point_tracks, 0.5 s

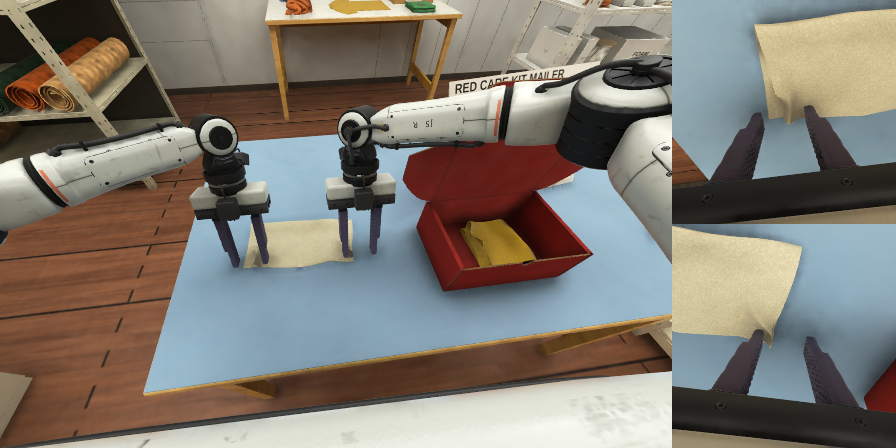R 52 55 550, 4 85 53, 99 -11 9, 52. L -187 75 534, 5 85 53, 99 -11 8, 52. Base. Head -6 52. Camera 488, 0 -62 -78
0: (358.6, 199.8, 0.486)
1: (342.5, 249.5, 0.547)
2: (373.9, 245.9, 0.553)
10: (234.9, 209.0, 0.470)
11: (266.1, 255.5, 0.537)
12: (232.6, 259.3, 0.531)
base: (0.000, 0.000, 0.000)
head: (-0.099, 0.902)

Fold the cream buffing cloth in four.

0: (362.9, 187.1, 0.470)
1: (345.9, 239.9, 0.530)
2: (378.1, 236.2, 0.536)
10: (227.9, 196.9, 0.453)
11: (260.9, 246.6, 0.519)
12: (226.1, 250.4, 0.513)
